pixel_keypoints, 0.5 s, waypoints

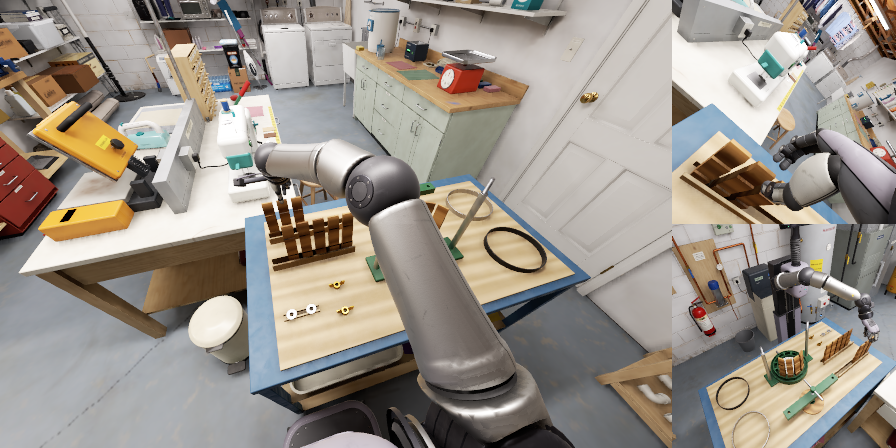R -161 -83 676, 0 69 72, -13 -72 69, 24, tips 13 21 105, 20 57 105, 6 57 105, -8 34 56. Base. Head -16 47. Camera 1499, 0 -68 -73

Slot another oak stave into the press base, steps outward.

R437419537447477532444460536t500500500i500500500m500500500r500500500 B500500500
